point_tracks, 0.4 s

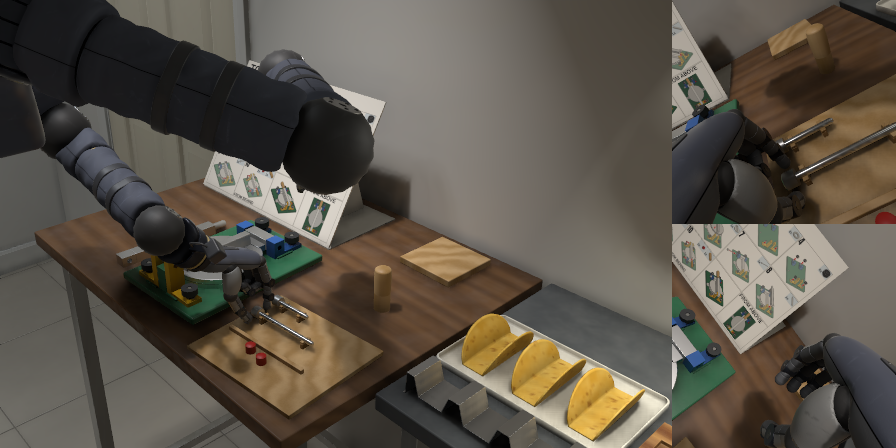R -45 -75 1193, 0 89 46, 40 -42 82, 38, tips 15 21 125, 21 73 125, 4 74 125, -12 74 122, -27 76 109. L -129 138 1203, 24 89 40, -68 44 -58, 15, tips 15 -26 124, 15 -67 125, 6 -43 74, -10 -40 66, -21 -39 59. Base. Camera 699, 0 -89 -46
0: (306.3, 104.8, 1.138)
1: (299.6, 183.0, 1.169)
2: (314.9, 169.9, 1.216)
3: (0.015, 0.021, 0.125)
4: (0.021, 0.073, 0.125)
5: (0.004, 0.074, 0.125)
6: (-0.012, 0.074, 0.122)
7: (-0.027, 0.076, 0.109)
10: (234.2, 243.2, 1.156)
11: (247.7, 313.2, 1.193)
12: (263.5, 302.3, 1.214)
13: (0.015, -0.026, 0.124)
14: (0.015, -0.067, 0.125)
15: (0.006, -0.043, 0.074)
16: (-0.010, -0.040, 0.066)
17: (-0.021, -0.039, 0.059)
base: (0.000, 0.000, 0.000)

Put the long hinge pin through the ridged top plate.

0: (306.2, 104.6, 1.138)
1: (299.5, 182.9, 1.169)
2: (314.7, 169.8, 1.216)
3: (0.015, 0.021, 0.124)
4: (0.021, 0.074, 0.125)
10: (234.0, 243.1, 1.156)
11: (249.9, 311.5, 1.196)
12: (261.1, 303.8, 1.210)
13: (0.015, -0.032, 0.124)
14: (0.016, -0.058, 0.126)
